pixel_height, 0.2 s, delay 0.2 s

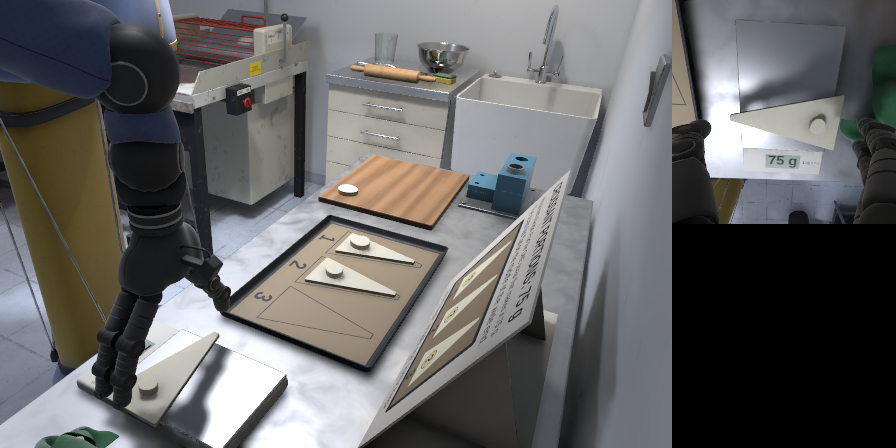R -198 474 534, 0 100 0, -47 0 -88, 152, tips 0 -101 170, 15 100 173, -15 100 172. Camera 549, 2 47 88, 100 -4 0

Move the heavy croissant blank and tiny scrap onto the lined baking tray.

R173346066t500500500i500500500m500500500
